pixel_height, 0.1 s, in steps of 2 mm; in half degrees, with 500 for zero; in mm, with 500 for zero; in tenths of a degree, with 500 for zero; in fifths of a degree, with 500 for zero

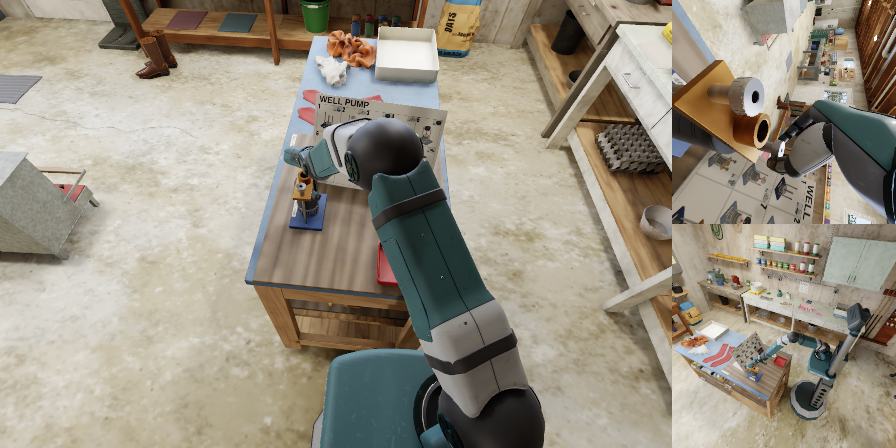R -88 715 716, 28 70 66, -92 0 39, 14, tips 15 26 124, 15 67 126, 7 44 63. Base. Head 6 56. Camera 925, 0 83 56, 100 0 0

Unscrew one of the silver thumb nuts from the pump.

R306157106488515516521t500483500i500521499m500498504 B500500500 E500500
